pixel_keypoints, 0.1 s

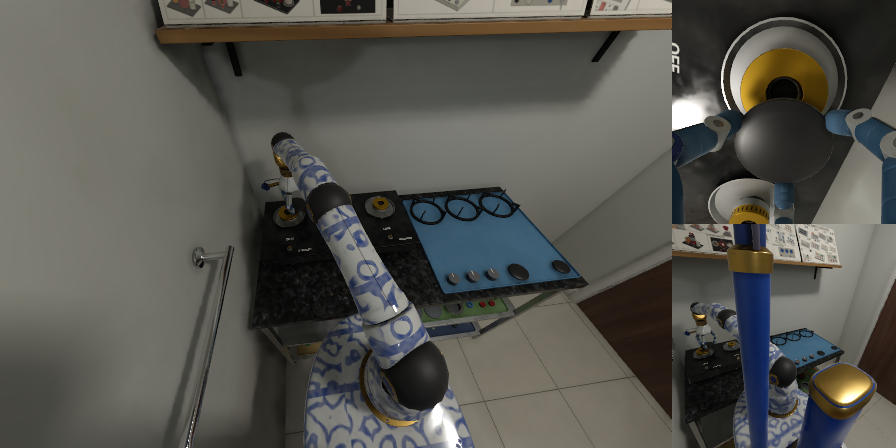R -159 -81 879, 1 64 77, 13 -76 64, 73, tips 0 -45 147, 39 22 146, -38 22 146. Base. Camera 761, 0 -65 -76

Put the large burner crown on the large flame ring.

R448436499451483504457461494t500512498i487491497m514492497 B500500500
